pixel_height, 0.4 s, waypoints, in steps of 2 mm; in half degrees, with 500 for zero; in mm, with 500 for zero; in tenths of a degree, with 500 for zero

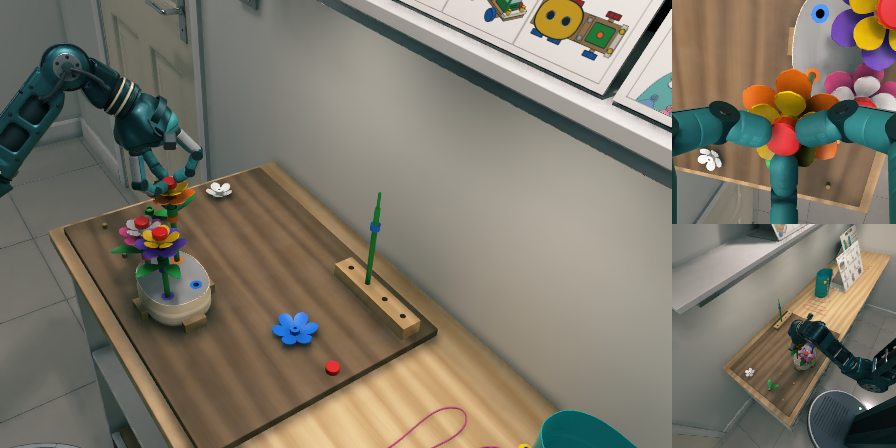R -233 598 868, 25 97 4, -95 25 -16, 18, tips 0 -18 136, 15 9 136, -15 9 136. Base. Camera 1634, 4 61 80, 100 -7 0

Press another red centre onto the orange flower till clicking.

R167185520507501501485t500514490i480489483m519489484 B500500500
